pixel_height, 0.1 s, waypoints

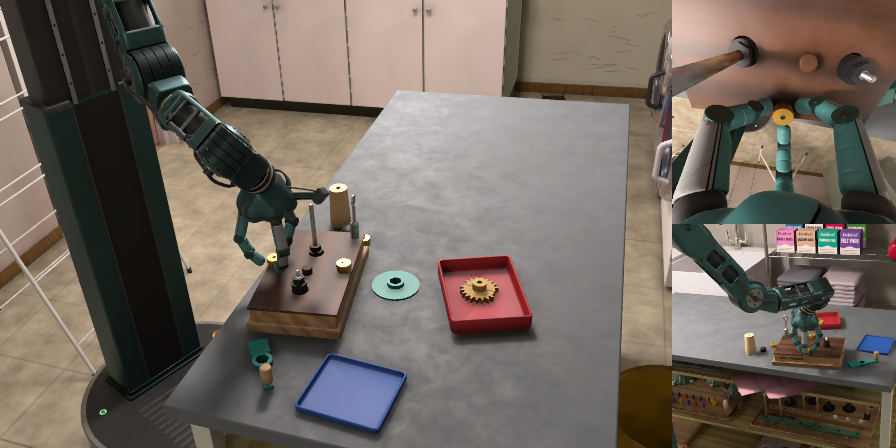R -156 680 1013, 0 100 -1, -58 0 -82, 32, tips 0 -25 152, 21 12 152, -21 12 152. Base. Camera 747, -4 52 85, 100 7 0

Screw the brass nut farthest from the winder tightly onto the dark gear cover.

R274256067501443501500t500500500i500500500m500500500 B500500500
